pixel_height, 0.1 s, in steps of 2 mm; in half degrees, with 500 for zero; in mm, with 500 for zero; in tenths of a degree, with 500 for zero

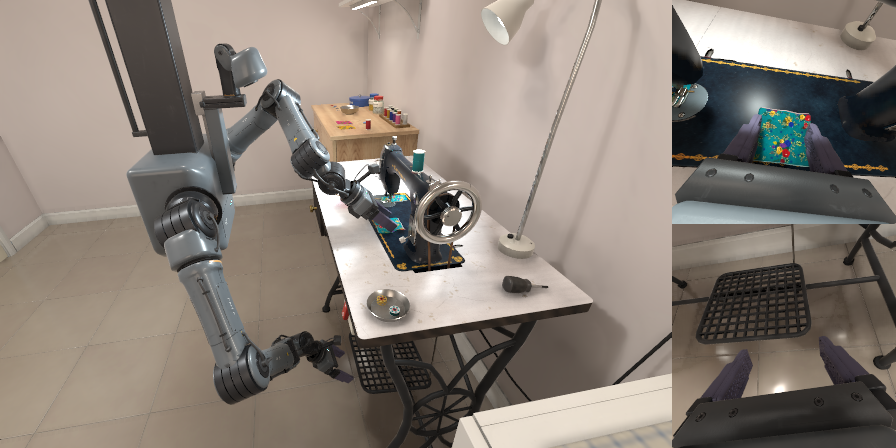R -2 990 740, 64 74 18, 26 0 -96, 94. L 135 457 815, 75 66 7, 10 0 -100, 61. Base. Camera 1238, -2 50 87, 100 3 0

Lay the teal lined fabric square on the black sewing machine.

R343365124 L386216396500500501501 B500500500
